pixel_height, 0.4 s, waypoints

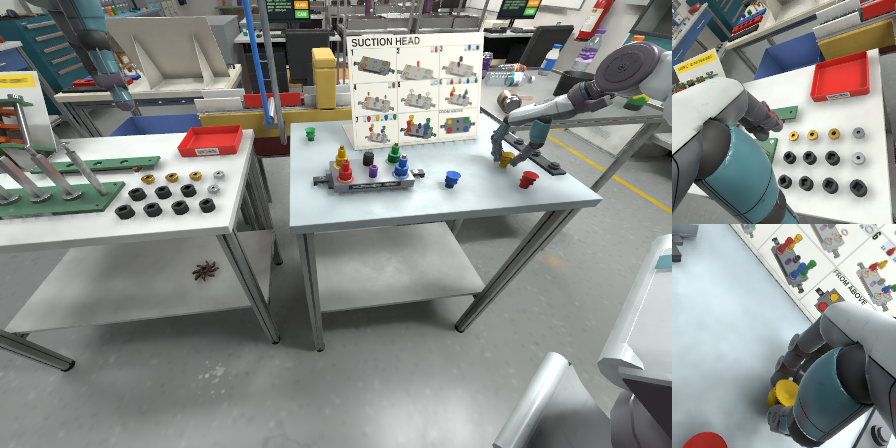R 470 346 607, 1 100 0, -62 1 78, 18, tips 22 38 152, 33 77 154, 9 77 154. L -333 114 410, 0 100 0, 62 0 -78, 119, tips 22 14 152, 30 -130 154, 6 -130 154. Base. Camera 379, 0 71 71, 100 0 0

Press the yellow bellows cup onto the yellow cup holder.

R497145065501499500482t502522493i498487496m499488495 L114084265 B500500500
